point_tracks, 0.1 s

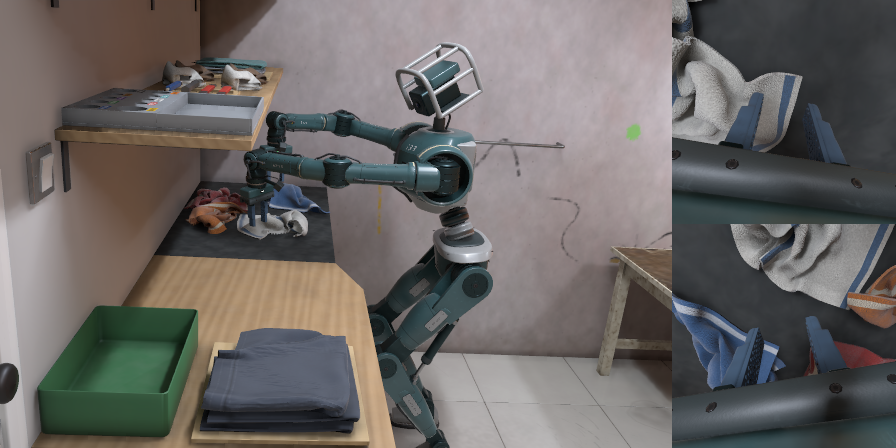R -219 -164 2295, -6 95 31, -84 12 -53, 44. L -256 -12 2103, -1 93 37, -64 28 -72, 42. Base. Camera 1516, 6 -95 -31
0: (275.2, 144.6, 2.258)
1: (281.9, 176.8, 2.312)
2: (266.0, 178.3, 2.278)
10: (255.9, 184.8, 2.059)
11: (250.4, 222.0, 2.081)
12: (264.0, 216.9, 2.125)
base: (0.000, 0.000, 0.000)

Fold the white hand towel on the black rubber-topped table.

0: (275.2, 144.6, 2.258)
1: (282.0, 176.8, 2.312)
2: (266.1, 178.2, 2.278)
10: (255.8, 189.9, 2.064)
11: (250.3, 227.0, 2.086)
12: (263.9, 221.7, 2.130)
